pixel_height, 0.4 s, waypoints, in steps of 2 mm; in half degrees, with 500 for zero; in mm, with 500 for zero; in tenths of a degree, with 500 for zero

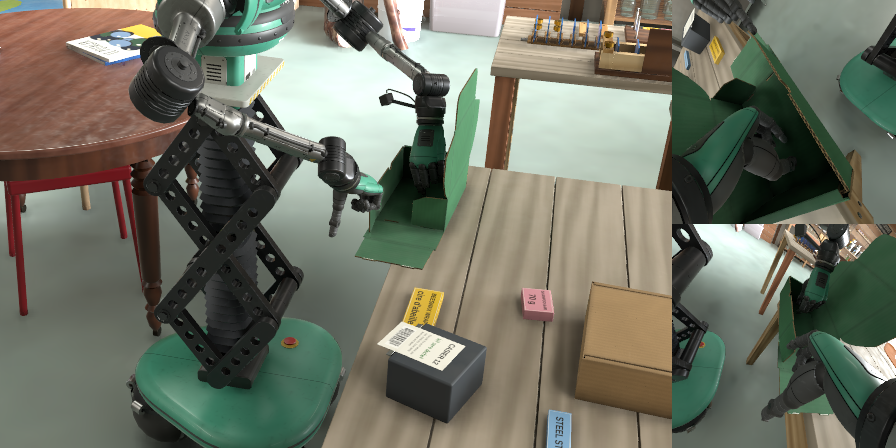R 53 851 1594, -4 99 14, 58 -9 81, 71, tips 15 -12 123, 15 105 124, 6 43 74, -10 40 66, -21 38 60. L 224 888 1828, 20 96 21, 26 -26 93, 14, tips 15 -26 125, 15 -66 125, 7 -44 74, -10 -40 66, -22 -39 59. Base. Camera 1710, 1 48 88, 100 -3 0

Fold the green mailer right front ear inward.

R379215429497503495499t500500500i500500500m500500500l500500500 L423187407501500501513t500500500i497474501m500500500r500500500l500500499 B500500500
